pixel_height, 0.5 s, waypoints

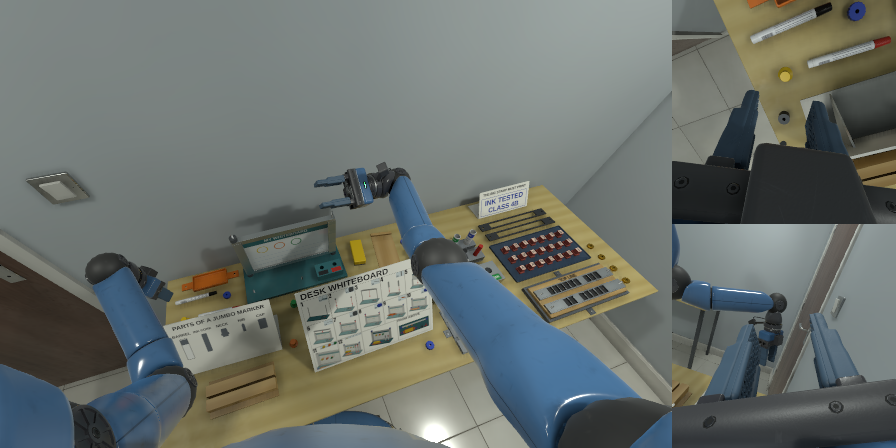R -32 505 493, -90 -19 -39, -25 -52 82, 45. L -517 785 361, -2 98 19, 97 7 -24, 44. Base. Head 0 52. Camera 997, 0 78 62, 100 0 0

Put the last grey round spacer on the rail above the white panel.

R321193493 L148325143497518500500 B500500500 E500500
